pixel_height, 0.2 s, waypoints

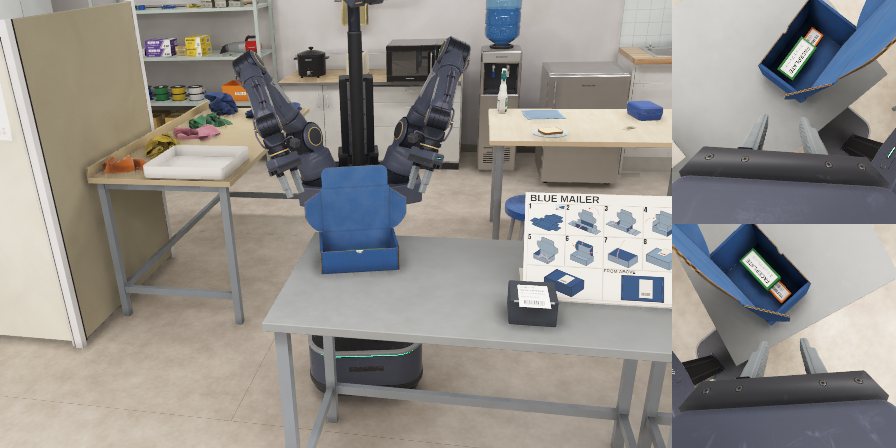R -164 690 1914, 32 92 -24, -59 -1 -81, 45. L 225 691 1908, -32 92 -23, -56 1 83, 45. Base. Camera 912, -2 39 92, 100 5 0

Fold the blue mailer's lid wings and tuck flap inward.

R293193206492470481500 L417188206494530519500 B500500500
